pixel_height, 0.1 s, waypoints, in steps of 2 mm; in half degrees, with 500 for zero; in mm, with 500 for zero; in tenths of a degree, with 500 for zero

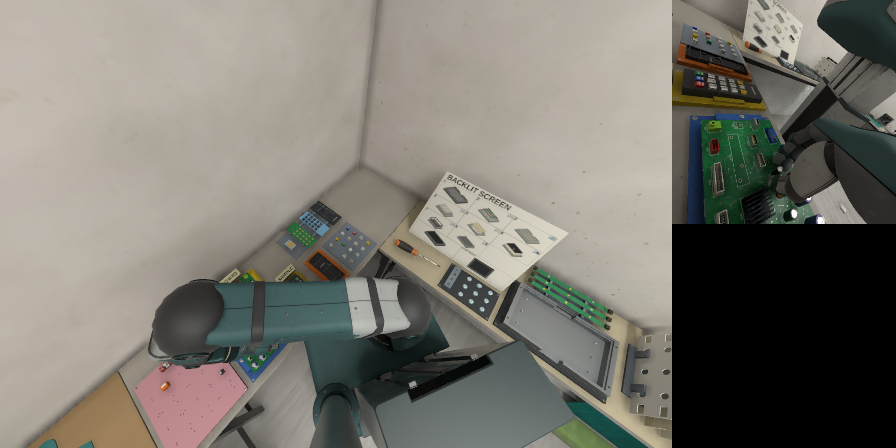R -232 844 75, 3 99 14, 100 -3 -5, 16, tips 15 32 124, 24 62 125, 6 62 125. Base. Camera 1684, 0 84 54, 100 0 0

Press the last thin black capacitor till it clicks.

R265340423500500500501t500500500i500500500m500500500 B500500500
